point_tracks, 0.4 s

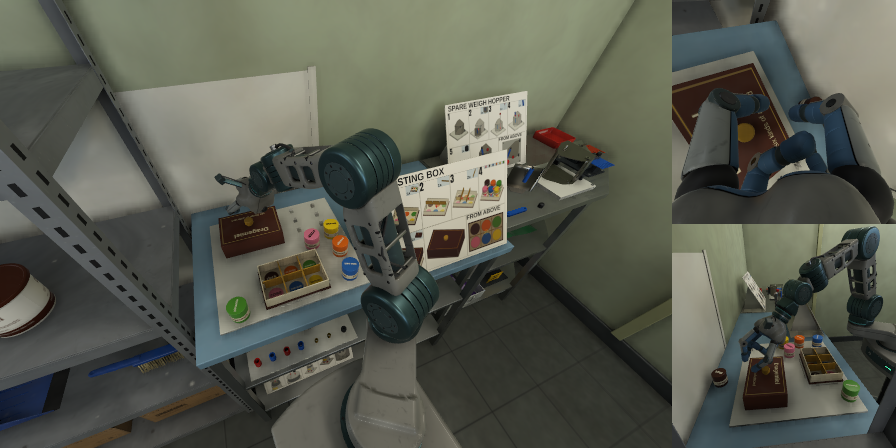R -276 -65 844, -48 20 86, 70 -50 51, 58, tips 0 -39 157, 22 0 153, 0 38 157, 23 0 98. Base. Camera 672, 1 -70 -71
0: (255.6, 190.9, 0.742)
1: (236.0, 208.3, 0.824)
2: (257.7, 196.9, 0.864)
3: (0.000, -0.039, 0.157)
4: (0.022, 0.000, 0.153)
5: (0.000, 0.038, 0.157)
6: (0.023, 0.000, 0.098)
base: (0.000, 0.000, 0.000)

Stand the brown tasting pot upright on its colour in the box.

0: (250.9, 174.9, 0.798)
1: (238.1, 191.8, 0.894)
2: (260.5, 184.1, 0.923)
3: (0.000, -0.038, 0.157)
4: (0.005, 0.000, 0.144)
6: (0.024, 0.000, 0.099)
